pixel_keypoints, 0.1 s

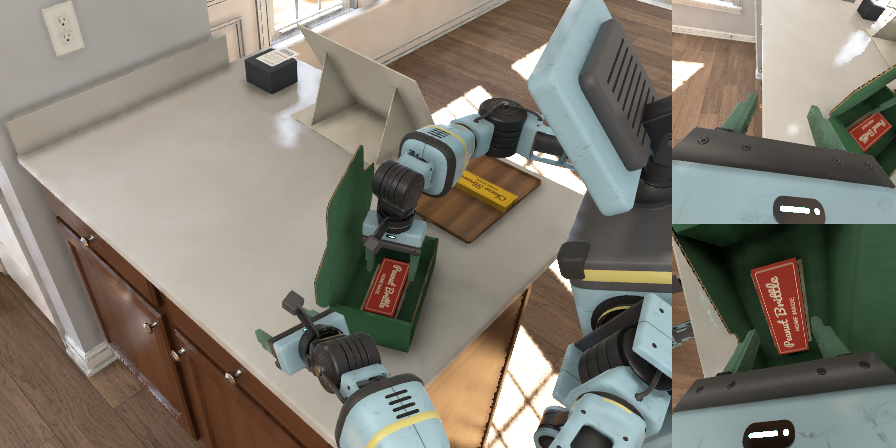R 108 87 1235, 0 75 66, -95 -21 24, 72. L -85 166 1029, -48 -10 87, 83 -37 42, 70. Base. Camera 969, 0 -75 -66

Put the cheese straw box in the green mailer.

R574470496592547496546532496 L480679500 B500500500
